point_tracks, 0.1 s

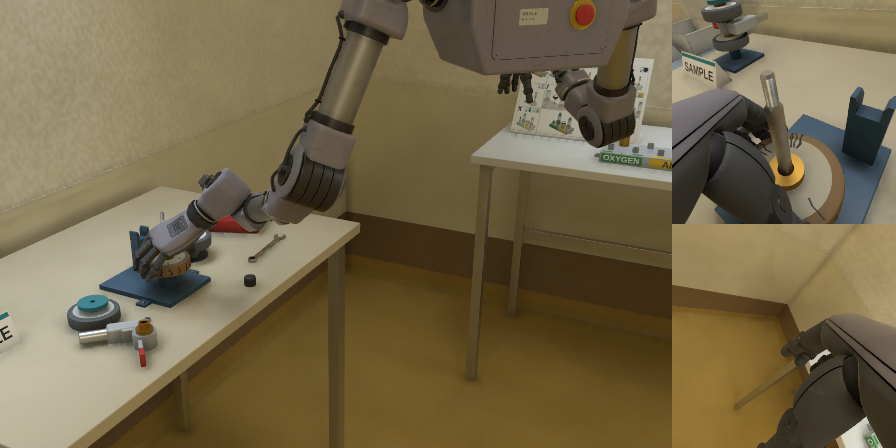R 450 -325 1925, 0 93 37, -34 -35 87, 96, tips 15 -12 123, 26 105 124, 5 106 125, -16 106 122, -40 102 103. L -356 73 1617, -21 67 71, 89 -17 43, 96, tips 15 14 123, 26 -103 125, 5 -102 125, -16 -100 121, -39 -98 105. Base. Camera 737, 0 -93 -37
0: (519.6, 43.8, 1.880)
1: (528.4, 97.5, 1.874)
2: (503.1, 88.1, 1.975)
3: (0.015, -0.012, 0.123)
4: (0.026, 0.105, 0.124)
5: (0.005, 0.106, 0.125)
6: (-0.016, 0.106, 0.122)
7: (-0.040, 0.102, 0.103)
10: (168.4, 219.3, 1.532)
11: (191.7, 252.8, 1.642)
12: (137.3, 263.3, 1.592)
13: (0.015, 0.014, 0.123)
14: (0.026, -0.103, 0.125)
15: (0.005, -0.102, 0.125)
16: (-0.016, -0.100, 0.121)
17: (-0.039, -0.098, 0.105)
base: (0.000, 0.000, 0.000)

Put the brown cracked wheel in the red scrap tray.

0: (519.6, 43.8, 1.880)
1: (528.4, 97.4, 1.874)
2: (503.2, 88.1, 1.975)
10: (168.6, 219.4, 1.532)
11: (189.3, 253.4, 1.640)
12: (140.3, 262.9, 1.595)
13: (0.015, 0.008, 0.125)
14: (0.026, -0.104, 0.125)
15: (0.005, -0.098, 0.125)
16: (-0.015, -0.099, 0.121)
